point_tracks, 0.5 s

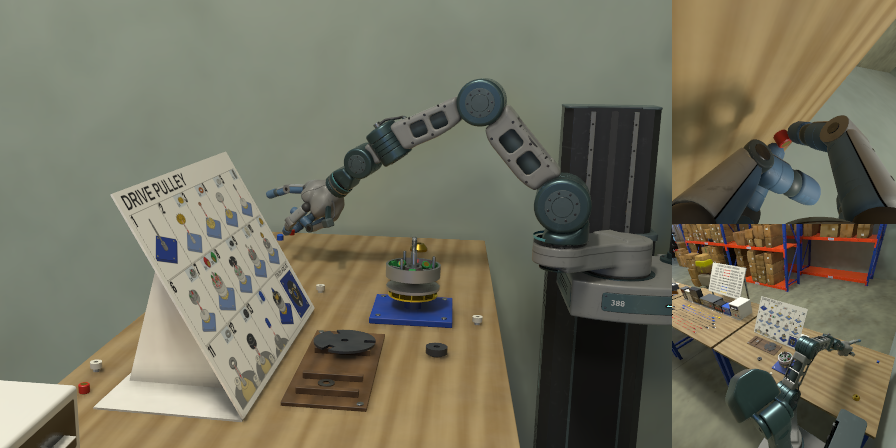R -100 9 1881, -62 57 54, -55 -81 22, 53, tips 0 29 121, 19 0 159, 0 100 154, -13 0 159. Base. Camera 473, 1 -98 -21
0: (323.7, 197.1, 1.816)
1: (301.2, 239.1, 1.873)
2: (284.6, 214.5, 1.889)
3: (0.000, 0.029, 0.121)
4: (0.019, 0.000, 0.159)
5: (0.000, 0.100, 0.154)
6: (-0.013, 0.000, 0.159)
base: (0.000, 0.000, 0.000)

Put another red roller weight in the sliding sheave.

0: (381.5, 183.9, 1.767)
1: (355.7, 228.4, 1.818)
2: (336.8, 203.7, 1.829)
4: (0.016, 0.000, 0.158)
5: (0.000, 0.101, 0.154)
6: (-0.008, 0.000, 0.157)
